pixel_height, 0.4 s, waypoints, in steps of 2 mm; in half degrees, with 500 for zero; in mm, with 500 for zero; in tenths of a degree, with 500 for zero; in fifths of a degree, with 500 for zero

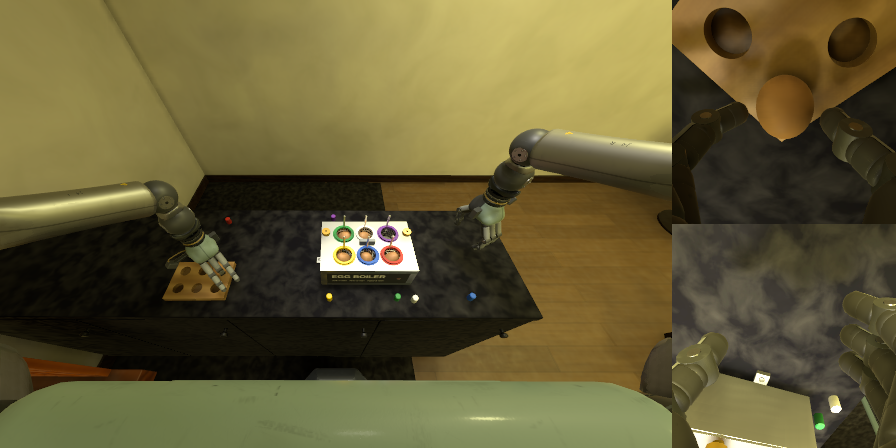R 429 582 426, 2 100 0, 42 -1 -91, 77, tips 0 -49 145, 23 46 147, 0 46 147, -23 47 146. L -398 675 355, 3 100 -3, -70 4 71, 49, tips 0 34 145, 23 -101 131, 0 -32 146, -23 -100 132. Base. Head 0 52. Camera 1612, 0 79 62, 100 0 0

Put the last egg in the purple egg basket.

R469231515500500500501t500499500i500500500m500501500r500500500 L217265465501501500485t500492500i500499499m500508500r500498497 B500500500 E500500
